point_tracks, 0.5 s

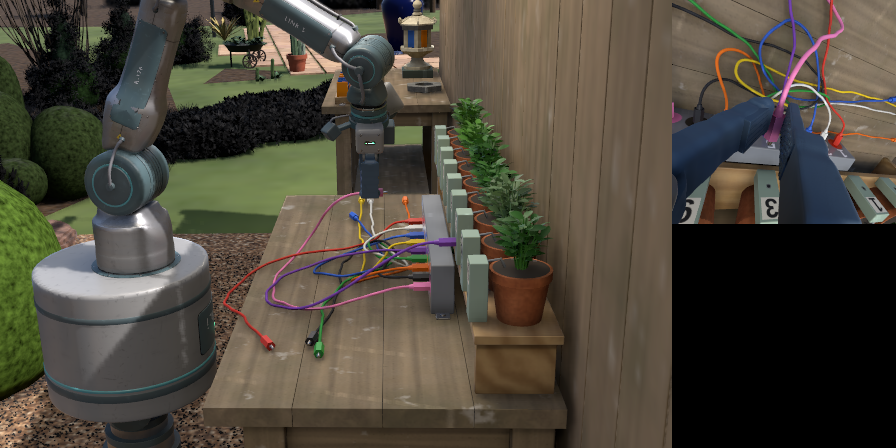R 62 -63 1581, 3 85 52, 0 -52 85, 12. Base. Camera 610, -3 -95 -31
0: (368.0, 129.7, 1.518)
1: (368.7, 193.1, 1.567)
2: (368.2, 184.6, 1.594)
base: (0.000, 0.000, 0.000)

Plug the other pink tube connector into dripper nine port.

0: (401.7, 148.4, 1.463)
1: (402.0, 211.9, 1.516)
2: (401.7, 206.2, 1.534)
